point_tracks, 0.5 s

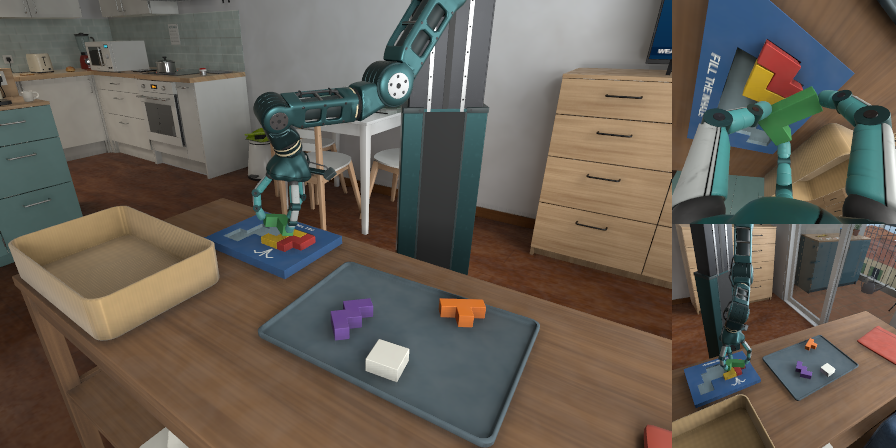R -122 -15 964, -17 93 32, -57 17 -80, 66, tips 0 -26 152, 46 26 153, -40 23 152. Base. Camera 475, -2 -91 -42
0: (288.4, 165.0, 0.926)
1: (293.7, 213.7, 0.999)
2: (268.1, 219.7, 0.930)
3: (0.000, -0.026, 0.152)
4: (0.046, 0.026, 0.153)
5: (-0.040, 0.023, 0.152)
base: (0.000, 0.000, 0.000)

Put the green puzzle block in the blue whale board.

0: (289.8, 165.8, 0.974)
1: (295.3, 208.9, 1.054)
2: (288.1, 220.0, 0.988)
3: (0.000, -0.018, 0.150)
4: (0.037, 0.021, 0.152)
5: (-0.026, 0.015, 0.150)
